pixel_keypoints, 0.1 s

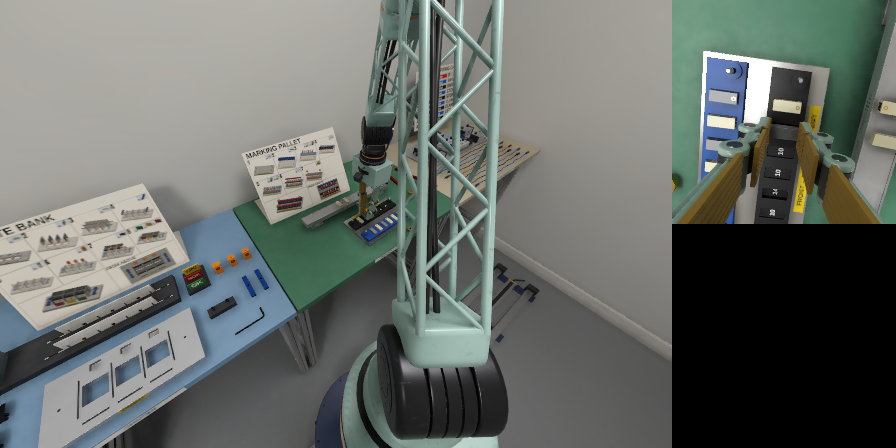R 125 -53 967, 0 70 71, -62 -56 55, 33. Camera 717, 0 -70 -72

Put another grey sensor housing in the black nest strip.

R532445502532483505526476498
